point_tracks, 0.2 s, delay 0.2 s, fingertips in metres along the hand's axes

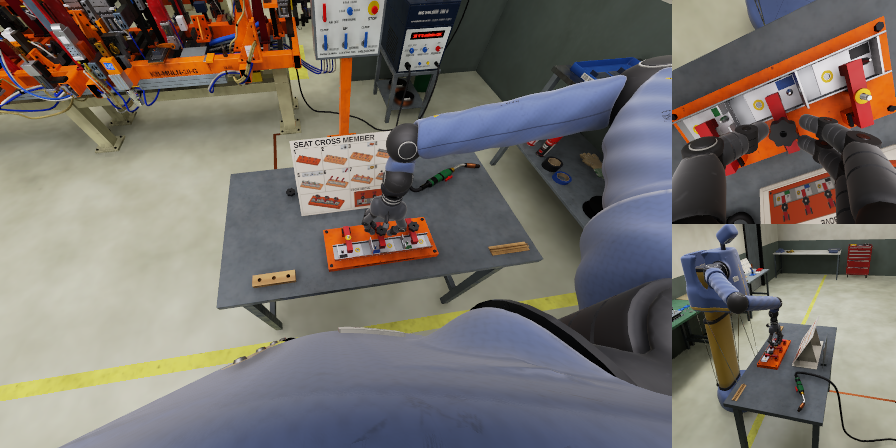R 162 20 858, 0 53 85, -95 -25 16, 38, tips 0 -31 176, 15 29 178, -15 30 178. Base. Head -8 58. Camera 844, 0 -53 -85
0: (386.7, 209.1, 0.756)
1: (388.7, 230.7, 0.853)
2: (372.5, 226.5, 0.863)
3 thumb: (0.000, -0.031, 0.176)
4 index: (0.015, 0.029, 0.178)
5 middle: (-0.015, 0.030, 0.178)
base: (0.000, 0.000, 0.000)
head: (-0.139, 1.013)

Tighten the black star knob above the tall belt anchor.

0: (386.9, 209.0, 0.756)
1: (387.5, 225.0, 0.866)
2: (373.7, 231.7, 0.851)
3 thumb: (0.000, -0.032, 0.176)
5 middle: (-0.015, 0.029, 0.178)
